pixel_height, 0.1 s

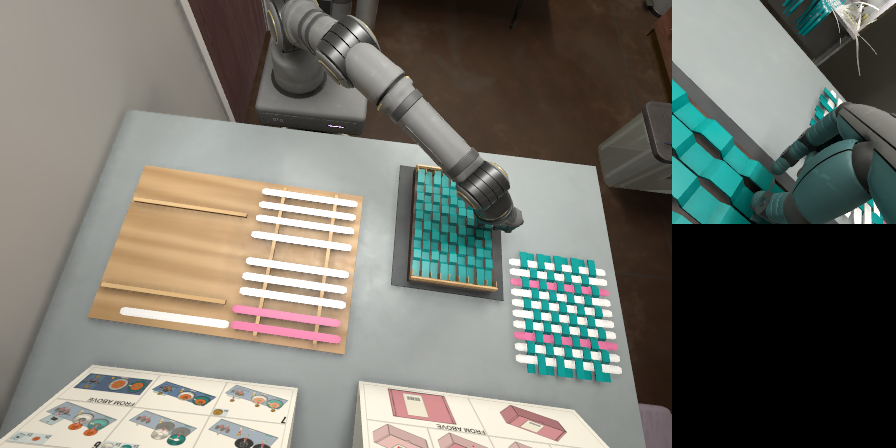R 365 646 225, 1 100 0, 99 -1 -15, 10, tips 14 23 104, 13 54 106, 5 37 61. Base. Camera 690, 4 94 33, 100 -5 0

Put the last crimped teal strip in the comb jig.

R491224060500502500502t499499500i500499500m500500500 B500500500
